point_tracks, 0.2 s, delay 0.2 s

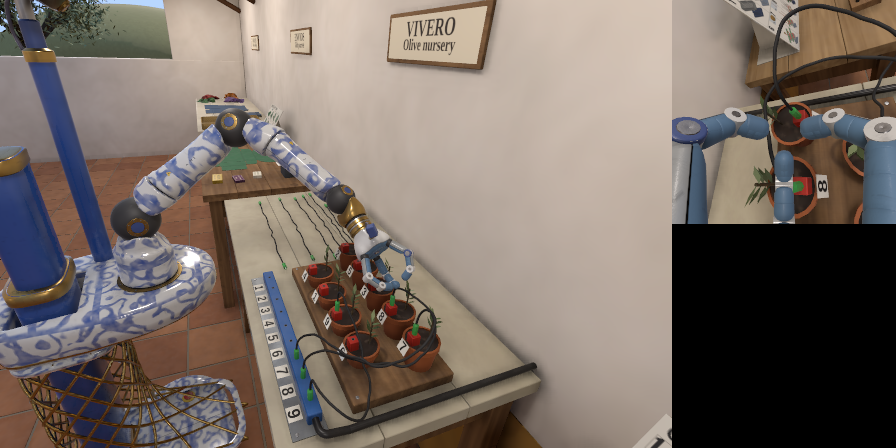R 140 137 775, 51 79 -35, -71 61 35, 31, tips 0 -23 133, 21 12 133, -20 12 133. Base. Camera 680, 3 -89 -45
0: (368.7, 241.0, 0.817)
1: (406.9, 278.1, 0.766)
2: (389.1, 290.8, 0.783)
3: (0.000, -0.023, 0.133)
4: (0.021, 0.012, 0.133)
5: (-0.020, 0.012, 0.133)
base: (0.000, 0.000, 0.000)

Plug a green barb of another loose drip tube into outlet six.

0: (361.8, 213.3, 0.889)
1: (370.4, 258.4, 0.838)
2: (355.2, 261.1, 0.873)
3: (0.000, -0.024, 0.133)
4: (0.020, 0.012, 0.133)
